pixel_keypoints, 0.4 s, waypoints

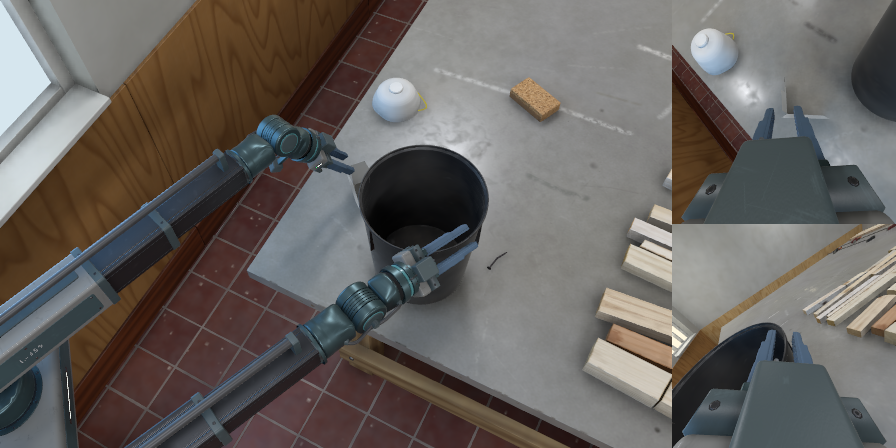R 231 26 1254, 80 -47 39, 48 87 6, 24. L 21 -135 1556, 55 15 82, 36 84 -40, 28. Camera 1375, -8 -51 -86

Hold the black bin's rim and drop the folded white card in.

R577570500623507501632535500 L493380512520421514512395515
